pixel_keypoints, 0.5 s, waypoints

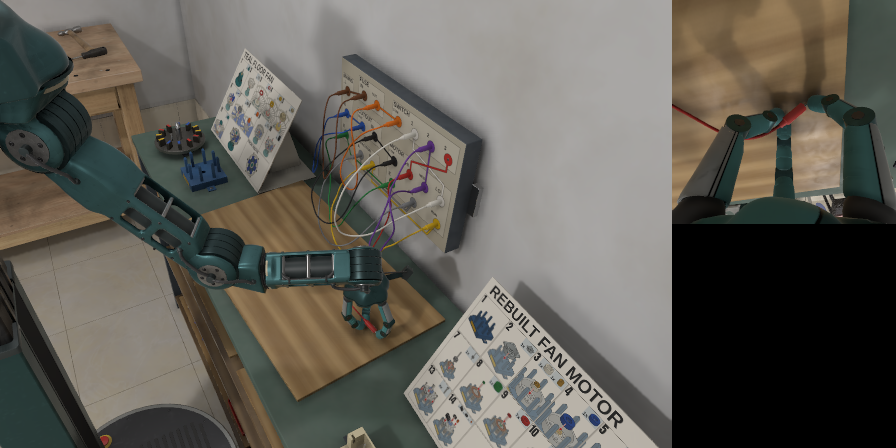R 62 214 1146, 0 78 62, -17 61 -77, 22, tips 0 -8 152, 35 20 154, -8 4 152. Base. Camera 1766, 2 -77 -63

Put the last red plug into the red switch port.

R517579515529637498526653500t500501500i500500498m501499499 B500500500
